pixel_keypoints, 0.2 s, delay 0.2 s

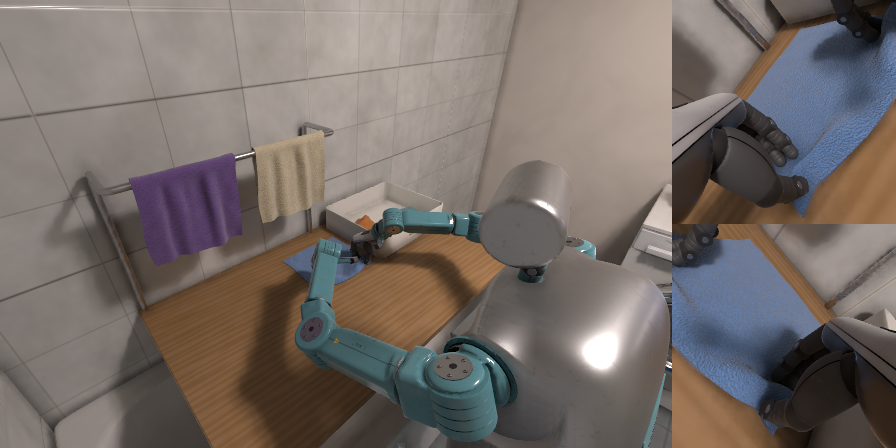R 93 129 1231, -1 85 53, -78 -33 53, 22, tips 15 27 125, 21 64 125, 4 63 126. L -48 190 1130, 0 85 53, 36 50 -79, 21, tips 15 -27 125, 21 -62 126, 4 -64 126. Base. Camera 762, -1 -86 -51

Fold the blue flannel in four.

R525510503526552506519548500t500508499i500493500m500491499 L483539504486584510483577498t500491500i500512499m500509500 B500500500
